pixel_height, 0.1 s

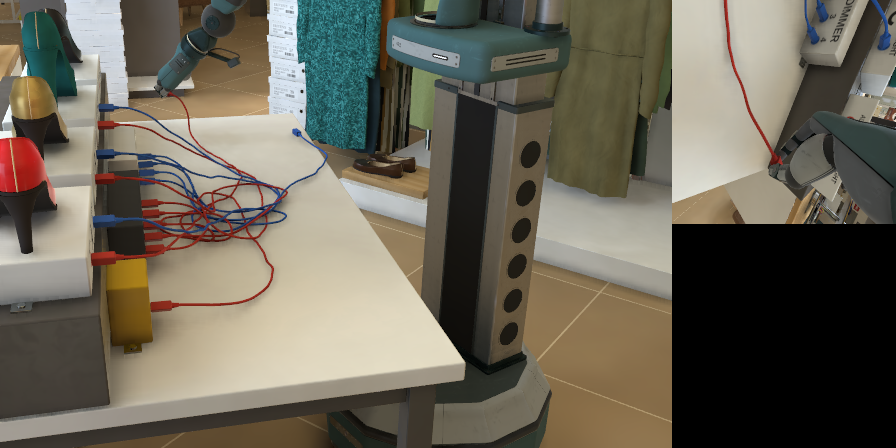R -390 517 1914, -37 60 71, -63 41 -67, 2, tips 15 35 124, 16 58 126, 7 45 64. Base. Camera 628, 1 41 91, 100 -2 0

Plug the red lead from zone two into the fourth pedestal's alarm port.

R163087121509486494498t501508498i501492498m500500500 B500500500
